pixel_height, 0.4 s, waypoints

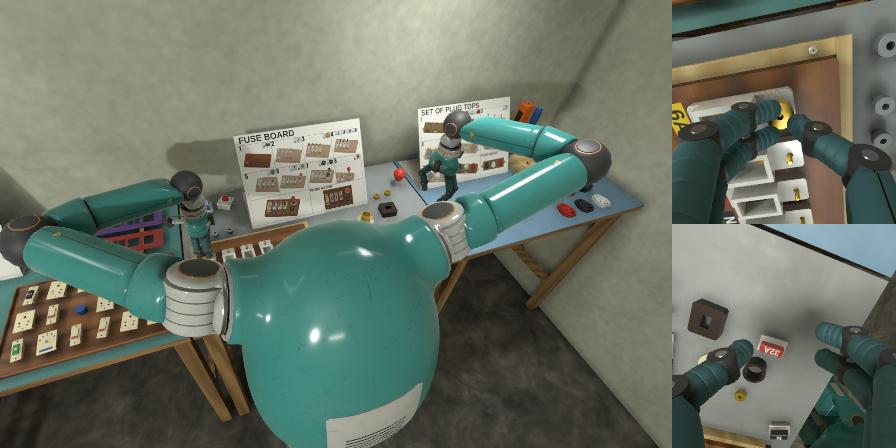R 345 684 808, 0 100 1, 68 1 -73, 47, tips 0 -33 145, 12 32 147, -12 32 147. L -322 781 630, -1 100 1, -13 -1 99, 4, tips 0 11 145, 12 -10 147, -12 -10 147. Base. Camera 856, 4 72 69, 100 -6 0

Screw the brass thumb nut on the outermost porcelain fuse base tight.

R433191172500500500501t500500500i500500500m500500500 L207249066500534500500t500500500i500500501m500500500
